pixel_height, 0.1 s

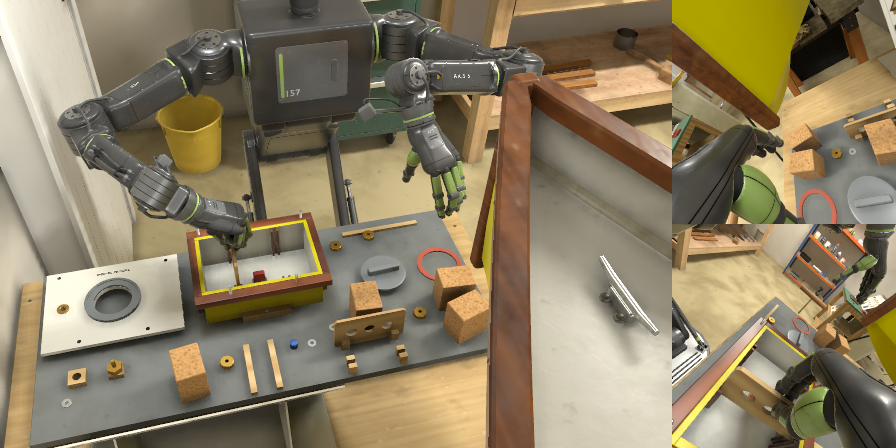R -198 939 900, 6 100 3, 96 -7 28, 0, tips 15 39 124, 23 54 125, 6 53 125, -10 43 56, -22 42 51. L 179 843 942, 0 100 -1, -54 1 84, 96, tips 15 12 123, 21 -106 124, 4 -106 125, -13 -107 122, -28 -104 102. Base. Camera 1095, 1 70 71, 100 -1 0

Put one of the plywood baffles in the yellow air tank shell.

R231246146t507543473i495476487m498475483r500499501l500500500 L424193253 B500500500
